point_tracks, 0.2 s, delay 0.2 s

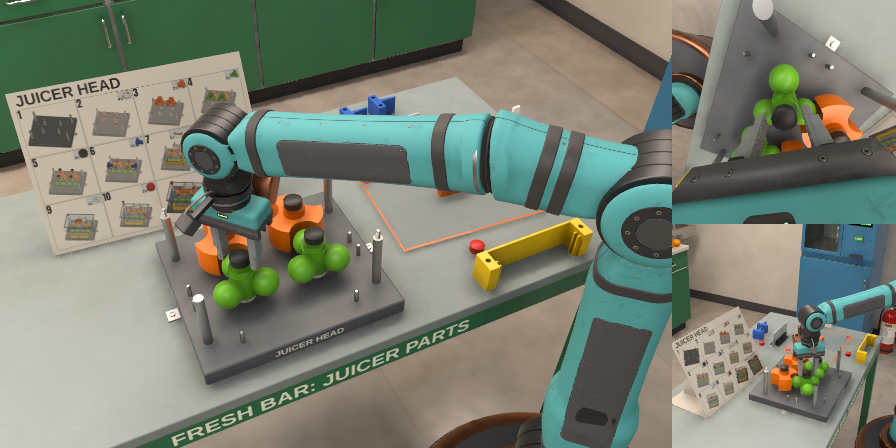R -154 51 1059, 2 73 68, -92 -26 30, 49. Base. Camera 884, -1 -73 -68
0: (228.8, 197.9, 0.978)
1: (257.4, 260.7, 1.049)
2: (219.8, 249.1, 1.070)
base: (0.000, 0.000, 0.000)

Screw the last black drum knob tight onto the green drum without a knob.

0: (229.6, 198.3, 0.978)
1: (257.9, 246.8, 1.073)
2: (219.2, 263.5, 1.047)
